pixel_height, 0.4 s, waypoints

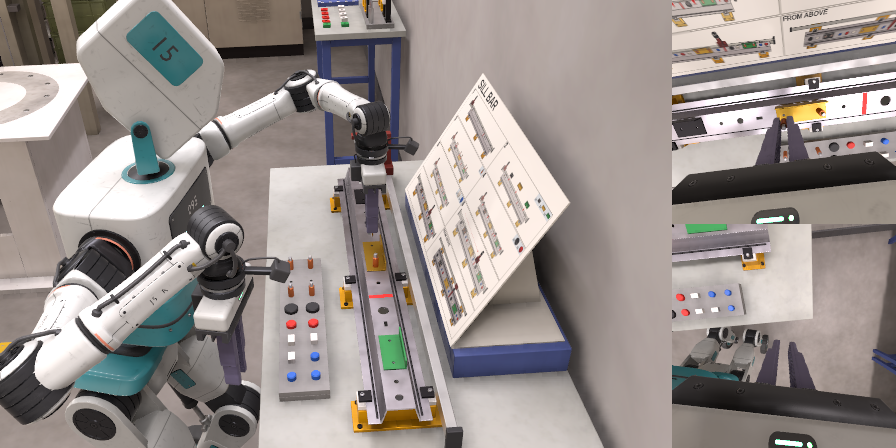R -178 768 764, 0 100 0, -18 0 -98, 16. L 56 837 1273, 0 100 0, 6 0 -100, 12. Base. Camera 982, -2 55 84, 100 3 0

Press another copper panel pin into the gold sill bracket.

R235369213 L371233120500500500488 B500500500
